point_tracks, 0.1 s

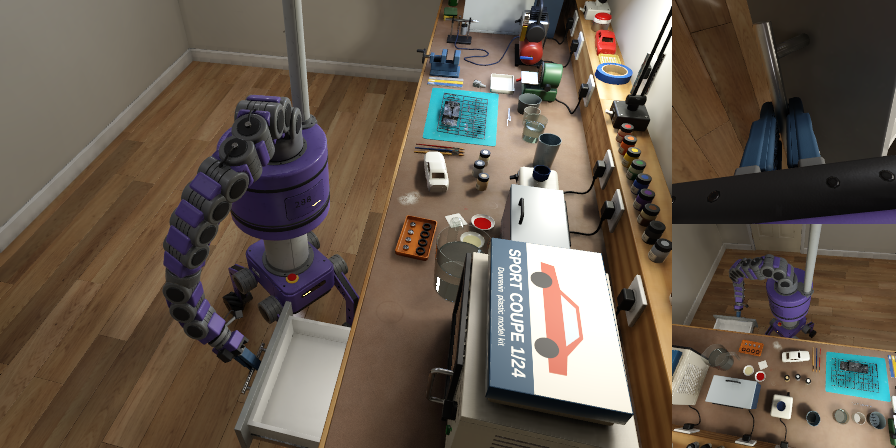R -241 418 1461, 67 67 32, 68 -39 -62, 12. Base. Camera 1793, -3 -72 -69
0: (223.6, 339.8, 1.423)
1: (250.5, 365.1, 1.470)
2: (256.7, 362.9, 1.451)
base: (0.000, 0.000, 0.000)

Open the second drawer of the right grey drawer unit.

0: (207.9, 335.7, 1.433)
1: (236.0, 360.9, 1.476)
2: (239.8, 359.4, 1.464)
